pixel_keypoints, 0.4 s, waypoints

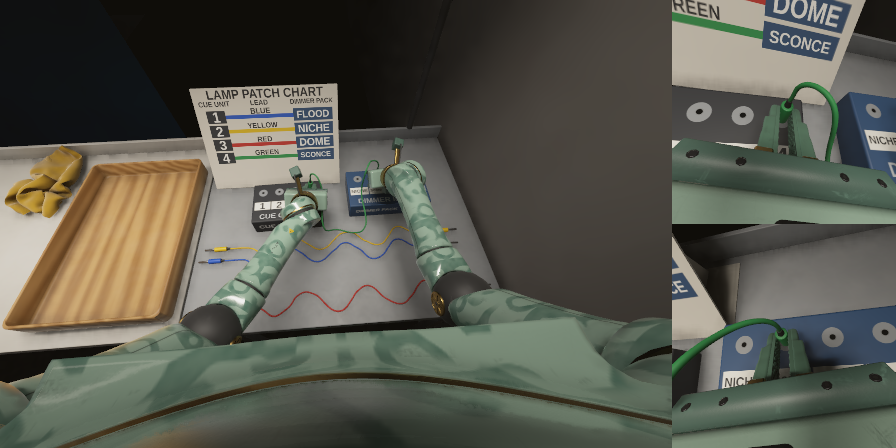R 130 -154 782, -15 -24 96, 98 -16 11, 12. L -77 -110 759, 2 -44 90, 100 2 -1, 12. Base. Head -4 59. Camera 675, 0 -51 -86

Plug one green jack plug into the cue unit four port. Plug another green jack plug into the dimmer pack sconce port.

R554429499533428499547424501 L469467498481446499467446499 B500500500 E501499
